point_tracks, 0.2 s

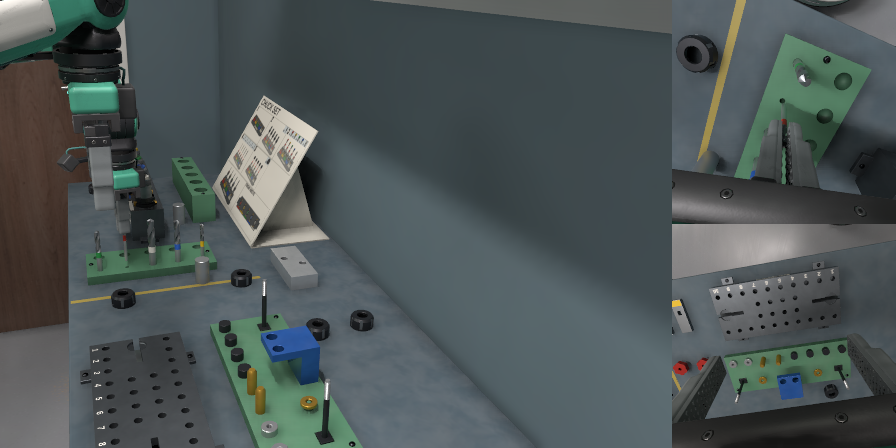R -278 -49 704, -5 92 38, -40 -37 84, 110. L -414 4 1156, -5 92 38, -55 -34 76, 5. Base. Camera 568, 6 -92 -38
0: (89.6, 78.4, 0.658)
1: (104.1, 199.7, 0.649)
2: (96.6, 165.7, 0.758)
10: (116.9, 165.6, 1.111)
11: (120.5, 222.6, 1.166)
12: (124.0, 227.0, 1.147)
base: (0.000, 0.000, 0.000)

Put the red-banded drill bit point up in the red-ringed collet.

0: (89.3, 78.2, 0.658)
1: (103.8, 199.5, 0.649)
2: (96.4, 165.7, 0.758)
10: (115.2, 142.1, 1.108)
11: (119.1, 200.8, 1.161)
12: (122.0, 204.1, 1.146)
